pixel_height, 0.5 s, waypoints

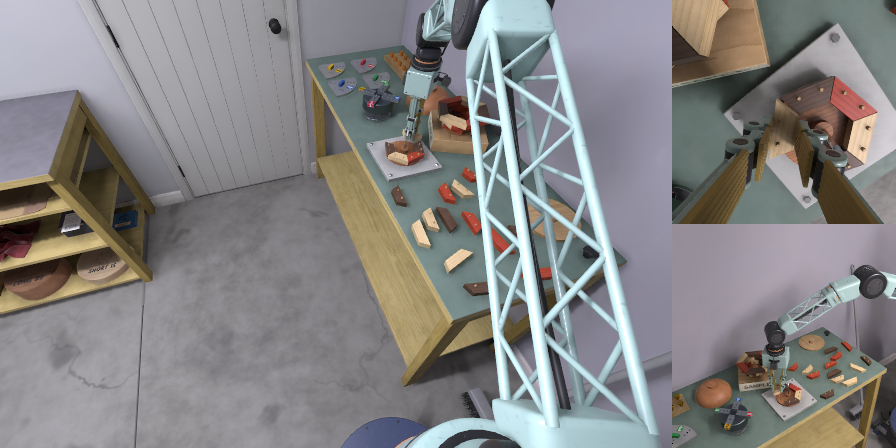R 280 709 997, 0 100 0, -47 0 -88, 29. Base. Camera 795, 0 78 62, 100 0 0

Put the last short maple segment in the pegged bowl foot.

R410134069500501501491 B500500500
